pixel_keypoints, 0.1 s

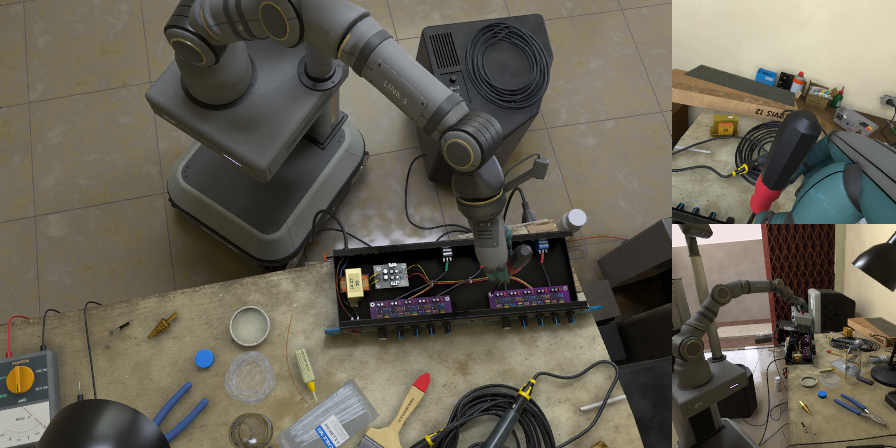R 251 59 917, 45 34 83, -17 94 -30, 12, tips 13 22 104, 13 57 105, 6 37 62. Camera 1806, 0 -30 -95

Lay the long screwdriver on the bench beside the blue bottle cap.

R648519500669544499667571501t488505500i512496500m500500499
